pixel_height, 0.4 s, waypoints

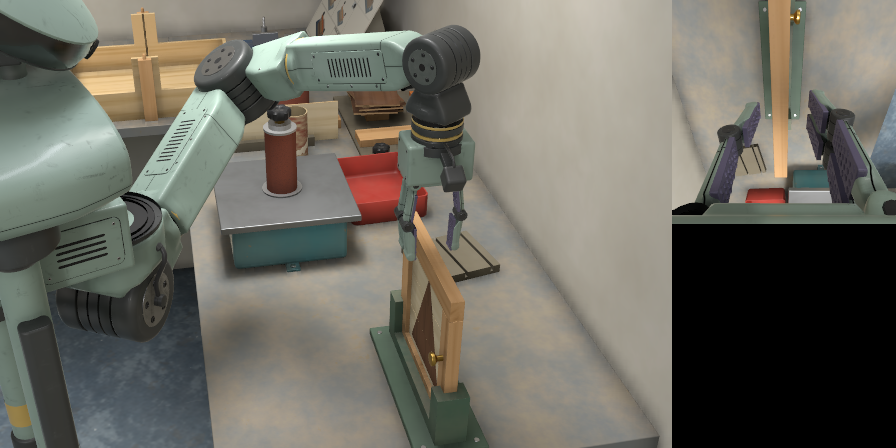R 122 629 994, 0 100 0, -98 0 -19, 48. Base. Camera 889, 0 52 85, 100 0 0

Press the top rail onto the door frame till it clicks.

R370217288500499500521 B500500499
